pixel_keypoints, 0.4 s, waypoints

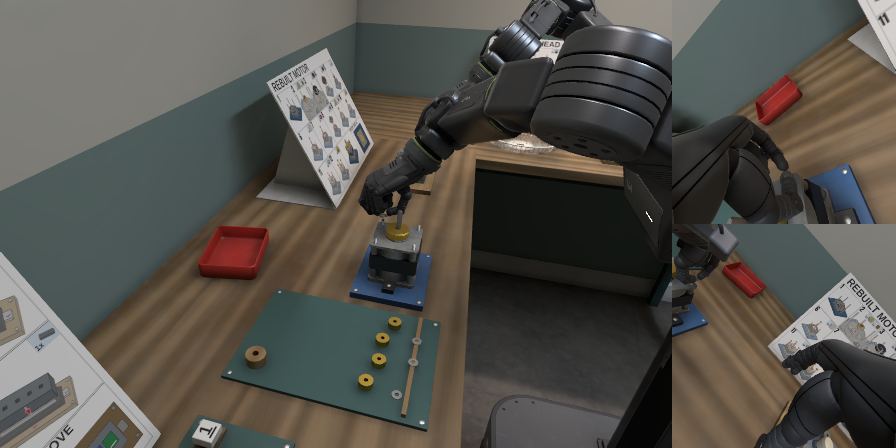R 224 -172 902, -2 86 51, -99 -7 8, 81, tips 13 -11 103, 20 88 105, 6 90 105, -8 34 56, -18 33 50. L 79 -12 772, -2 86 51, 100 1 3, 4, tips 15 -26 91, 15 -47 92, 6 -38 53, -9 -36 47, -18 -35 43. Base. Camera 482, 2 -86 -51

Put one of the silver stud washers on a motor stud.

R619280500i500501500m500500500r500500500l500500499 L550395503549492503539492503t501494497i501505497m500500501r500500500l500500500 B500500500
